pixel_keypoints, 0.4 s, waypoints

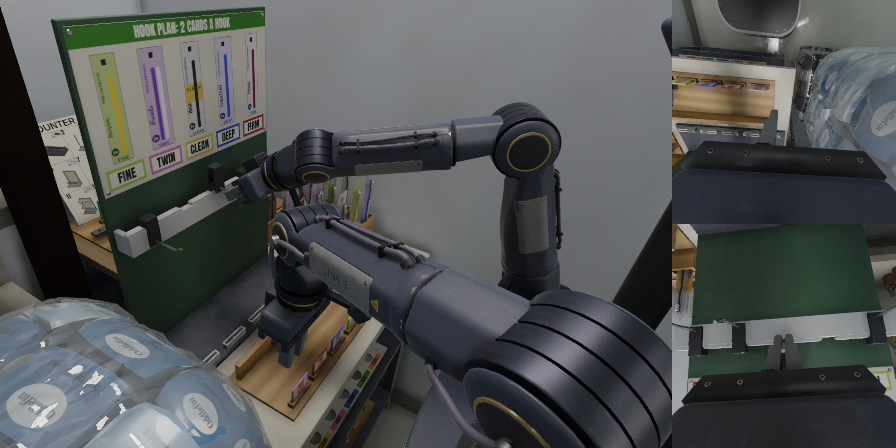R -199 -60 809, -75 22 63, -50 44 -75, 4. L -67 192 620, -16 81 57, -50 43 -75, 17. Base. Camera 721, 8 -84 -54

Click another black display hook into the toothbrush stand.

R436440521400461515393467521
